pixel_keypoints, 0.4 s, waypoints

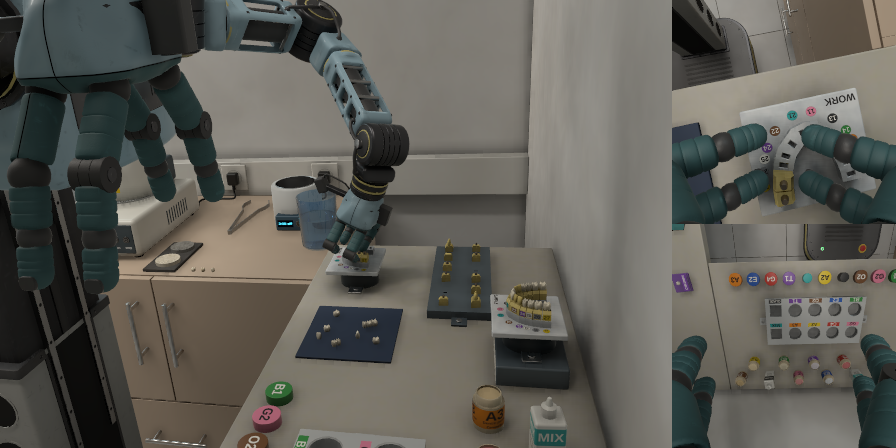R -118 -4 355, 8 93 36, 23 -37 90, 112, tips 19 -66 131, 19 66 131, -19 66 131, -19 -66 131. L 19 57 1054, -24 82 52, 42 -40 82, 21, tips 19 18 109, 19 -18 109, -19 -18 109, -19 18 109. Base. Camera 489, -8 -93 -36

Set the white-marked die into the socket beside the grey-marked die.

R256167501232558500351437500t500500500i500500500m500500500r500500500 L532434489521512494509526497t500500500i500500500m500500500r500501501 B500500500
